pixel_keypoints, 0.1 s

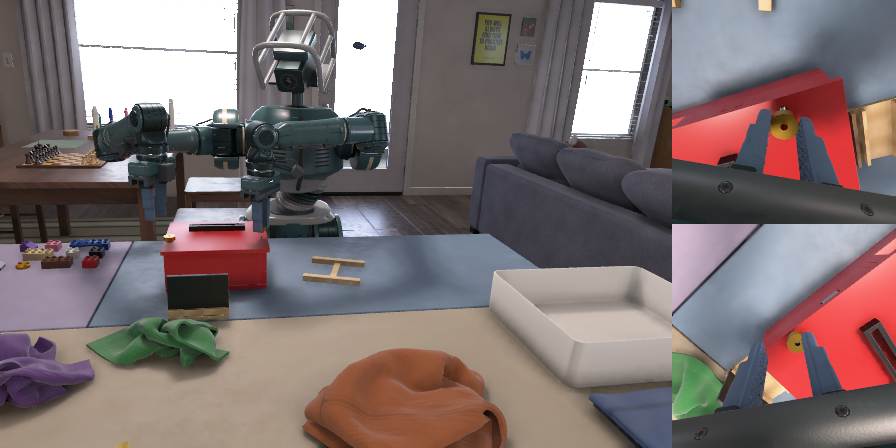R -402 -26 1139, -4 95 31, 26 -29 92, 33. L -176 2 1196, -4 96 29, -32 26 -91, 25. Base. Camera 507, 4 -95 -30

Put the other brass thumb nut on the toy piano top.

R317402500 L425429502423506512427502493 B500500500
